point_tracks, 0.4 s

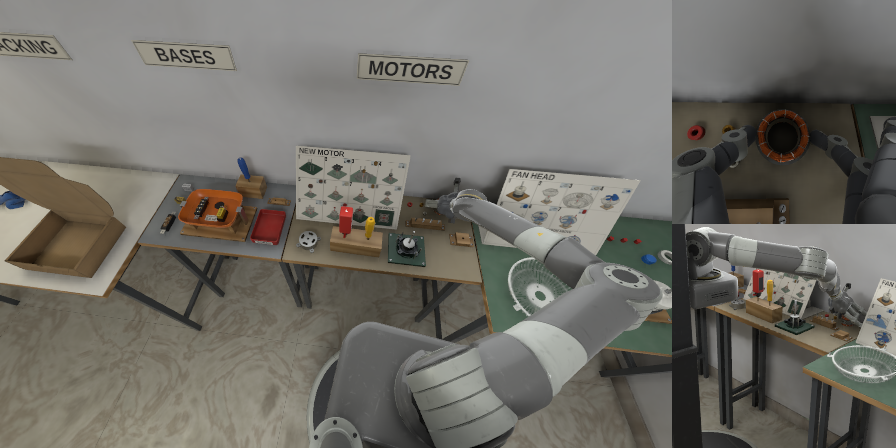R 452 -76 1106, 11 -7 99, 99 14 -10, 70, tips 0 -49 174, 30 125 157, 0 44 175, -30 125 157. Base. Camera 911, 0 -56 -83
0: (451.7, 204.8, 0.987)
1: (431.3, 203.4, 1.111)
2: (453.1, 206.3, 1.102)
3: (0.000, -0.049, 0.174)
4: (0.030, 0.125, 0.157)
5: (0.000, 0.044, 0.175)
6: (-0.030, 0.125, 0.157)
base: (0.000, 0.000, 0.000)

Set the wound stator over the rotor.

0: (451.8, 204.9, 0.987)
1: (433.5, 203.7, 1.110)
2: (451.0, 206.0, 1.103)
3: (0.000, -0.037, 0.173)
4: (0.030, 0.119, 0.162)
5: (0.000, 0.029, 0.172)
6: (-0.030, 0.119, 0.161)
